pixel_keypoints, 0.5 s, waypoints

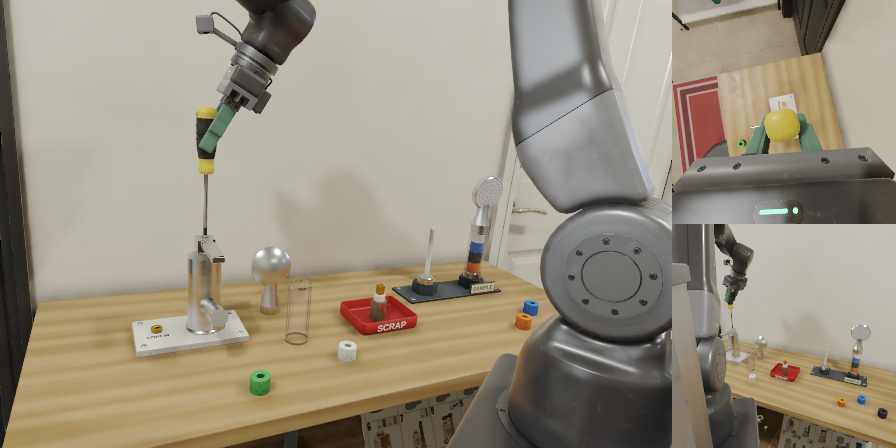R -197 -127 740, -53 84 8, -31 -29 91, 33. Base. Camera 415, 8 -96 -26

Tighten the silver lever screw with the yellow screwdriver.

R407277455368381520374379482 B501500500
